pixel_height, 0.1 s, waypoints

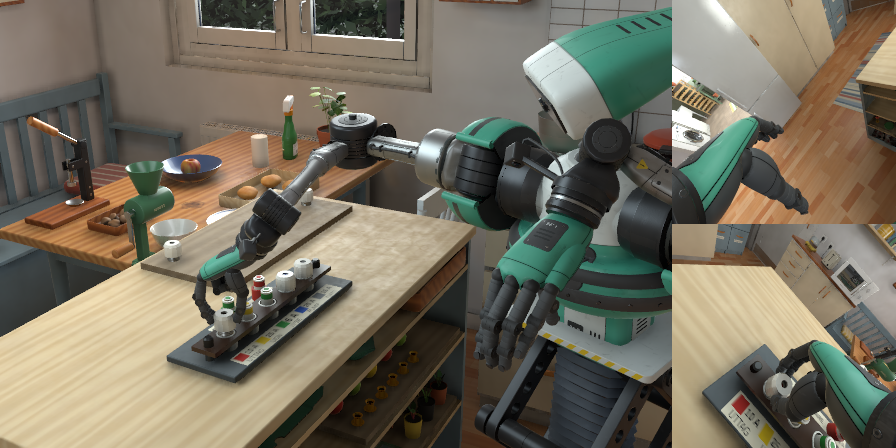R -211 668 1225, 1 100 0, -98 1 22, 30, tips 14 23 124, 24 67 125, 6 69 125, -10 43 56, -22 41 51. L 195 449 771, 0 100 0, 77 0 64, 96, tips 15 12 123, 21 -106 124, 4 -106 125, -13 -107 122, -28 -104 102. Base. Camera 747, -1 38 93, 100 2 0

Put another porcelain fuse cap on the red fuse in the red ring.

R223315079501574500486t501517496i499491498m500492498r500500500l500500500 L519332298 B500500500
